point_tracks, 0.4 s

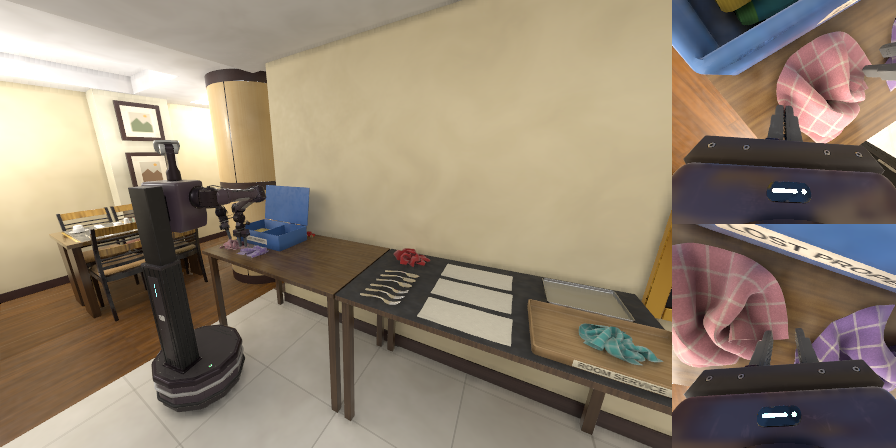R -686 156 1877, 3 95 30, 97 4 -23, 32. L -829 106 1990, 29 95 14, 34 3 -94, 2. Base. Camera 656, -3 -96 -26
0: (239.9, 228.7, 1.842)
1: (239.1, 243.9, 1.883)
2: (245.3, 244.3, 1.871)
10: (223.9, 222.1, 1.973)
11: (229.1, 236.7, 1.980)
12: (229.2, 236.5, 2.000)
base: (0.000, 0.000, 0.000)

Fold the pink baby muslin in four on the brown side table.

0: (240.1, 227.6, 1.841)
1: (238.9, 243.0, 1.879)
2: (245.8, 243.0, 1.875)
10: (223.9, 222.1, 1.974)
11: (229.1, 236.7, 1.981)
12: (229.3, 236.5, 1.999)
